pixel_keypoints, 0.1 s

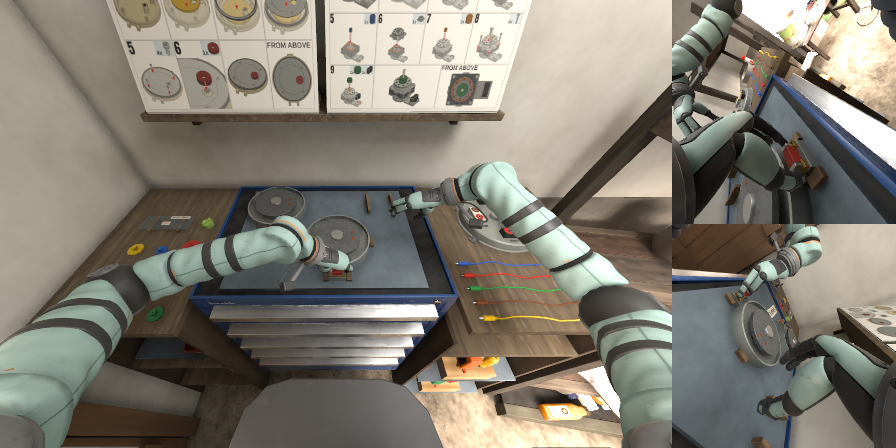R 186 -24 604, -20 39 90, -98 -14 -16, 54, tips 13 6 104, 17 72 105, 4 72 105. L 3 120 572, 2 46 89, -100 3 1, 26, tips 11 -13 104, 12 -65 105, 5 -37 53. Base. Head 0 45. Camera 543, 0 -69 -72

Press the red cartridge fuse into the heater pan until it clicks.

R594452500581488501554482499t500500500i500500500m500500500 L499540489493566489508565489t501499500i501500500m500500506 B500500500
